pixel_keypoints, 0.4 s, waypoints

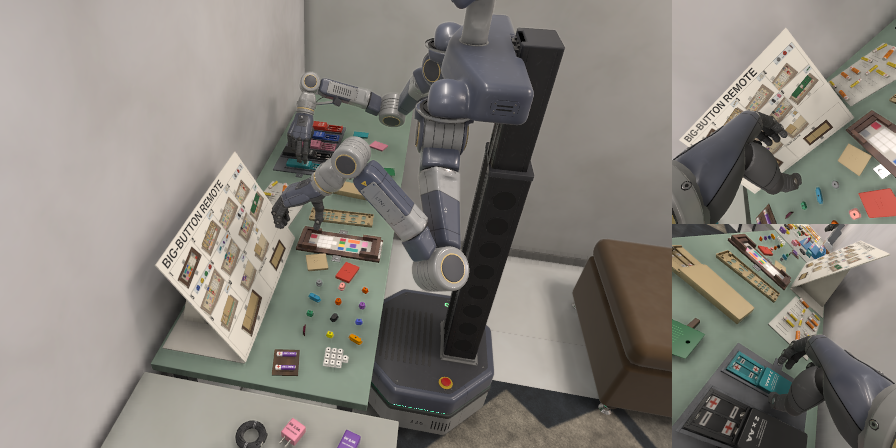R -106 -234 1642, -5 78 63, -20 61 -77, 45, tips 15 16 124, 24 77 126, 7 76 125, -10 41 66, -22 39 60. L -82 -6 1128, -4 78 63, 96 21 -20, 60, tips 15 -9 124, 21 -84 126, 4 -84 125, -12 -85 122, -28 -87 109. Base. Camera 915, 3 -77 -63

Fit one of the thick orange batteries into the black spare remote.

R468342493471382496466399491t500500500i500500500m500500500r500500500l500500500 L464431500482501499448489501t500500500m500500500r500500500 B500500500
